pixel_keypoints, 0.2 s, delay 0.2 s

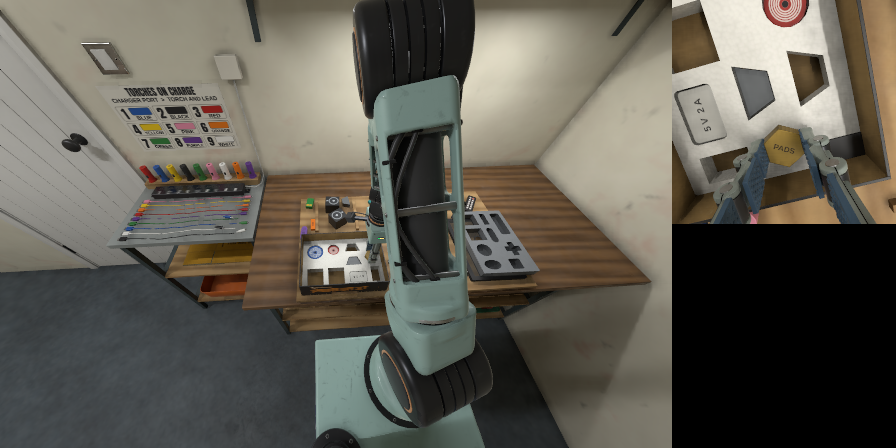R 120 98 763, -1 63 78, -6 -78 63, 35. Base. Camera 724, 0 -63 -78

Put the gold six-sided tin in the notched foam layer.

R539510501535554496533529505 B500500500
